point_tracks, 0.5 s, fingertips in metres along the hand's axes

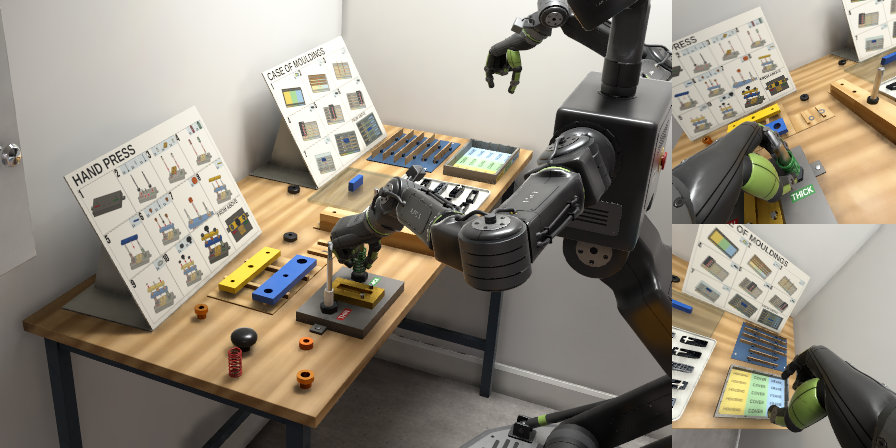R 396 -332 2089, -3 91 42, -69 -32 65, 27, tips 15 18 125, 15 75 126, 7 44 74, -10 40 66, -21 39 60. L 42 68 1630, 9 73 68, 90 23 -36, 18, tips 16 -30 124, 23 -65 125, 6 -61 125, -10 -43 56, -22 -42 51. Base. Camera 828, 2 -90 -43
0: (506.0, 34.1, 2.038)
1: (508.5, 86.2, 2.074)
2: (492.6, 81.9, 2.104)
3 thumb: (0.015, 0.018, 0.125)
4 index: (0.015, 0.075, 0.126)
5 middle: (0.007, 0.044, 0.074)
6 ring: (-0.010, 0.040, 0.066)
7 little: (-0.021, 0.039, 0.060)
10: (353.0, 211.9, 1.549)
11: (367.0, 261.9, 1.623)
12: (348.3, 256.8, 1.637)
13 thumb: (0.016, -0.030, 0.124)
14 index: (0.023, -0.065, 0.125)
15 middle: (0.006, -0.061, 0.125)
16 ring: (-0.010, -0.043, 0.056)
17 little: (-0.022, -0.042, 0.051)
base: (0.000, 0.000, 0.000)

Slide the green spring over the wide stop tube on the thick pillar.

0: (505.9, 34.1, 2.038)
1: (508.5, 86.2, 2.074)
2: (492.5, 81.9, 2.104)
3 thumb: (0.016, 0.018, 0.125)
4 index: (0.015, 0.076, 0.126)
5 middle: (0.006, 0.044, 0.074)
6 ring: (-0.010, 0.040, 0.065)
7 little: (-0.021, 0.039, 0.059)
10: (352.8, 217.2, 1.553)
11: (363.1, 265.8, 1.630)
12: (351.8, 262.7, 1.639)
13 thumb: (0.017, -0.038, 0.122)
14 index: (0.022, -0.060, 0.124)
15 middle: (0.006, -0.059, 0.124)
16 ring: (-0.010, -0.042, 0.056)
17 little: (-0.021, -0.041, 0.051)
